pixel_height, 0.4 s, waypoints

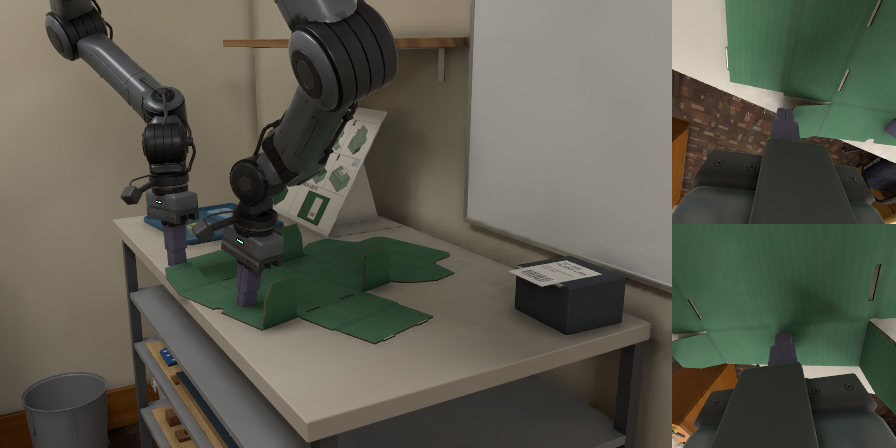R -150 407 1081, -15 98 15, 70 21 -68, 0. L -293 382 1224, 3 100 -3, 71 -4 -70, 0. Base. Camera 422, 0 25 97, 100 1 0

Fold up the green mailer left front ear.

R246302005 L181246064488500488505 B500500500
